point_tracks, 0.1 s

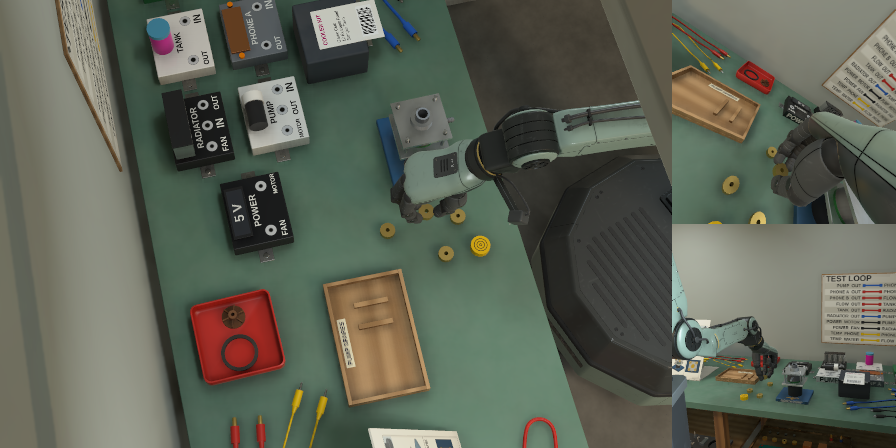R 146 -22 1629, -1 35 94, -100 -2 0, 16, tips 19 38 148, 31 72 150, 8 73 149, -13 51 68. Base. Camera 1591, 1 -35 -94
0: (434.0, 179.9, 1.516)
1: (437.6, 209.2, 1.629)
2: (415.2, 208.8, 1.629)
3: (0.019, 0.038, 0.148)
4: (0.031, 0.072, 0.150)
5: (0.008, 0.073, 0.149)
6: (-0.013, 0.051, 0.068)
base: (0.000, 0.000, 0.000)

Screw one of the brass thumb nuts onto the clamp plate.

0: (436.0, 168.9, 1.487)
1: (434.9, 199.4, 1.599)
2: (421.6, 199.2, 1.599)
3: (0.020, 0.049, 0.145)
4: (0.030, 0.067, 0.148)
5: (0.007, 0.068, 0.147)
